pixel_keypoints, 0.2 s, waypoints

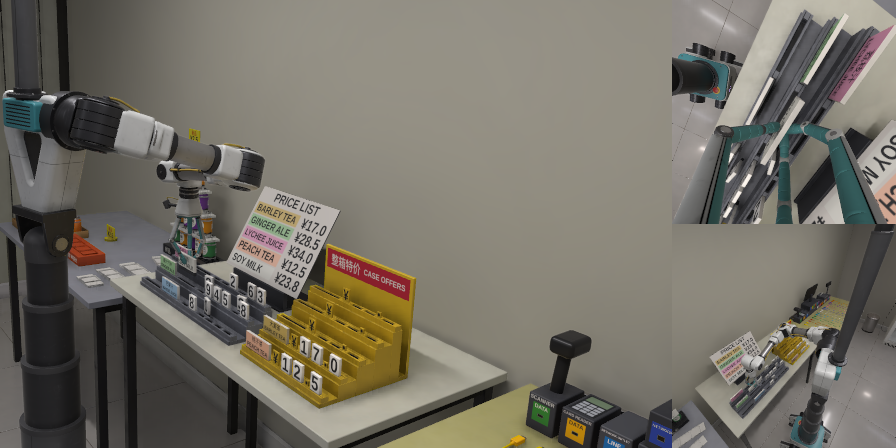R -462 114 2136, -6 97 24, 78 -11 62, 3, tips 0 -13 199, 4 4 199, -5 4 199. Base. Camera 774, 6 -97 -24

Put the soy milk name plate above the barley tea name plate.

R362481480360538482363538479t500511496i487491494m512491494 B500500500
